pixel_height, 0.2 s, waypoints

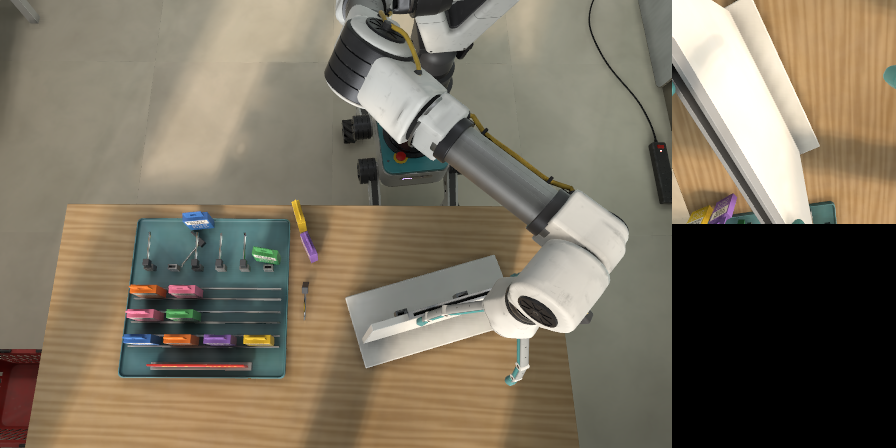R 242 833 90, 0 100 -2, -63 -1 -78, 175, tips 0 -94 200, 83 48 200, -79 62 198. Base. Camera 1139, 0 95 30, 100 0 0

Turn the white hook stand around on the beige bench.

R481317310501496502500t500511504i500500500m463475488 B500500500
